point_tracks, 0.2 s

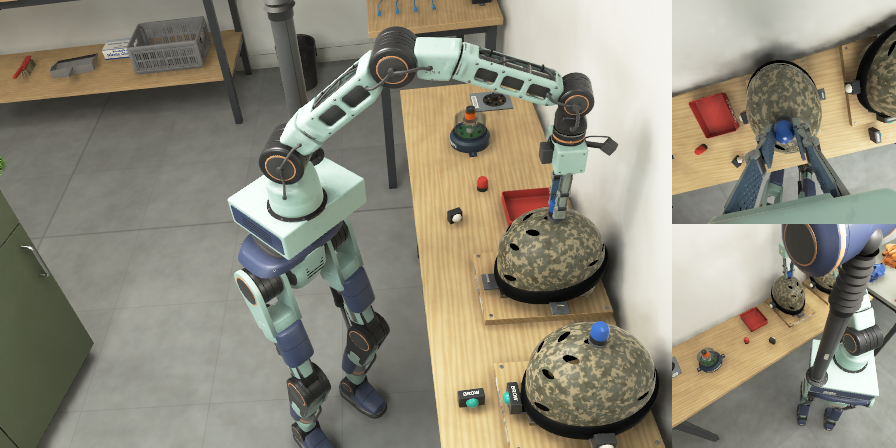R 488 -44 1456, 11 72 68, -2 69 -73, 30. Base. Camera 1290, -12 -72 -68
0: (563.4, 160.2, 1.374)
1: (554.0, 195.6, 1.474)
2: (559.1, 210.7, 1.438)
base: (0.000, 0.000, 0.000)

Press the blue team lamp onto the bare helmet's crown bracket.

0: (563.3, 160.0, 1.374)
1: (555.4, 199.8, 1.464)
2: (557.5, 205.9, 1.449)
